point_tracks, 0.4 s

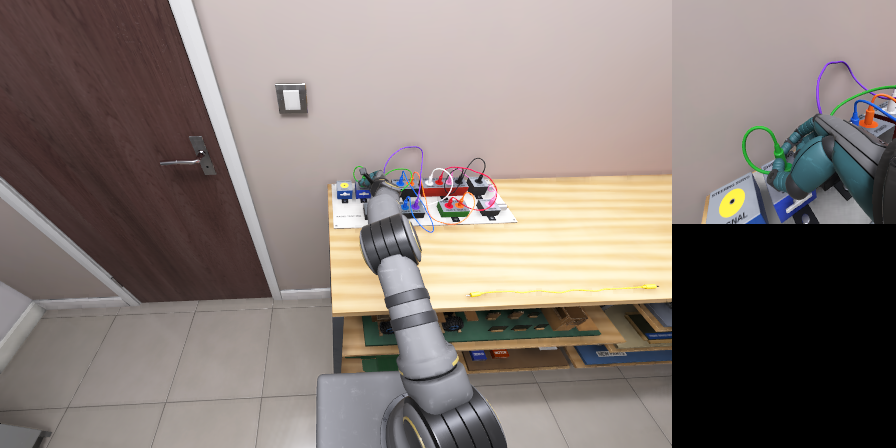R 95 -154 934, -60 -5 80, 69 -54 48, 3, tips 15 26 90, 16 46 92, 6 37 54. Base. Camera 644, 0 -68 -73
0: (388.7, 175.2, 0.839)
1: (360.3, 179.8, 0.929)
2: (364.5, 176.8, 0.940)
3: (0.015, 0.026, 0.090)
4: (0.016, 0.046, 0.092)
5: (0.006, 0.037, 0.054)
base: (0.000, 0.000, 0.000)

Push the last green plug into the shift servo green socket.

0: (388.7, 176.2, 0.841)
1: (360.6, 180.5, 0.932)
2: (364.3, 177.8, 0.942)
3: (0.016, 0.038, 0.085)
4: (0.018, 0.034, 0.085)
5: (0.006, 0.038, 0.053)
